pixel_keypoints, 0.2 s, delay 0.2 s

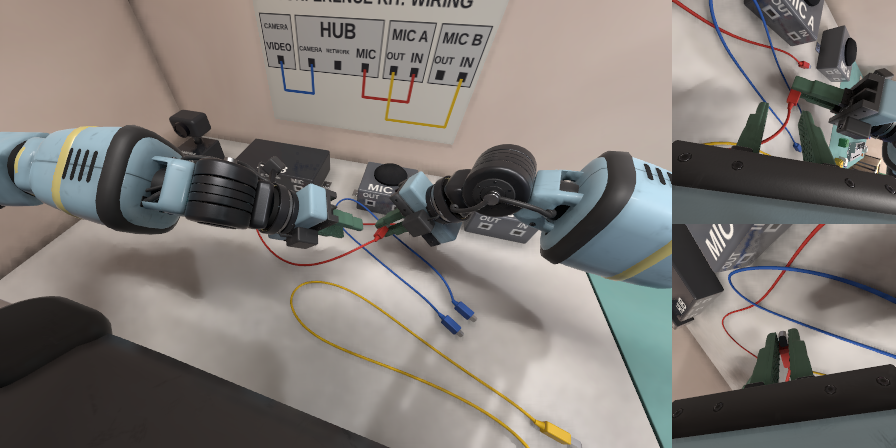R 96 5 475, -51 29 81, 67 72 17, 12. L 18 7 429, 73 19 66, 68 -30 -67, 36. Base. Camera 438, 0 -66 -75

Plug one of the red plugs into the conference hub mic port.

R594468516532496480539506485 L451489499521503500498516500
